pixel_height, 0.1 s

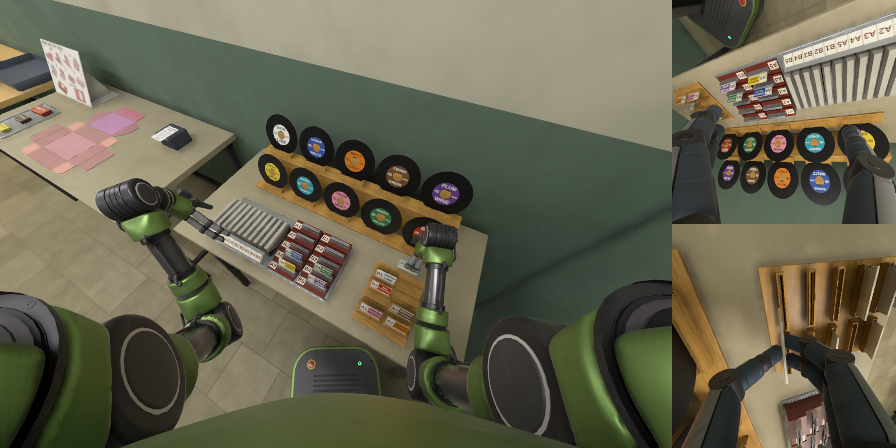R 278 775 338, -20 96 -18, -46 -26 -85, 0, tips 0 -9 145, 12 7 147, -12 7 147. L -370 563 391, 42 89 17, -58 12 81, 126, tips 0 75 145, 12 -74 147, -12 -74 147. Base. Camera 878, 0 83 56, 100 0 0

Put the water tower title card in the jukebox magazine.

R393257114496500502500t500506498i500494498m500494498 L214219315 B500500500
